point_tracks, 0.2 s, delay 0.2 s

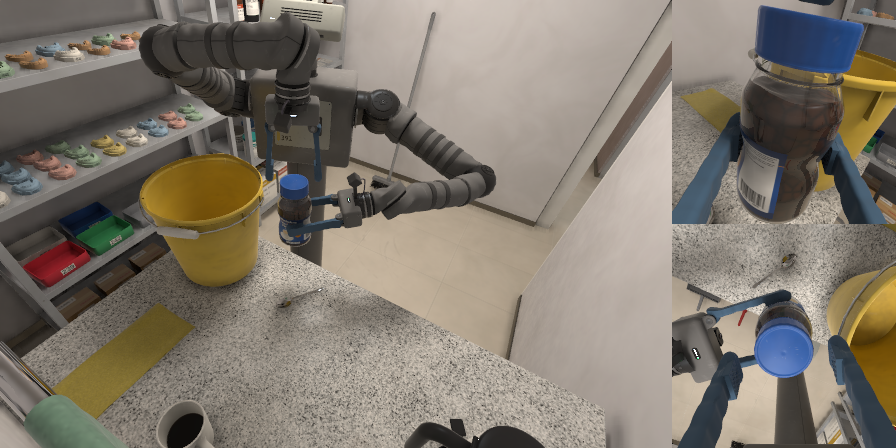R -91 -112 727, -7 75 66, -99 0 -10, 88. L -104 -15 810, -98 17 -3, -14 -66 74, 73. Camera 746, 6 -75 -66
0: (292.0, 119.0, 0.647)
1: (317.8, 171.9, 0.732)
2: (267.7, 171.3, 0.721)
10: (340.6, 208.2, 0.814)
11: (291.0, 204.8, 0.845)
12: (292.8, 229.7, 0.776)

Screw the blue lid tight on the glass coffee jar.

0: (292.4, 133.8, 0.668)
1: (317.6, 183.6, 0.753)
2: (268.8, 183.2, 0.742)
10: (340.7, 207.9, 0.814)
11: (291.2, 206.6, 0.838)
12: (292.7, 226.9, 0.782)
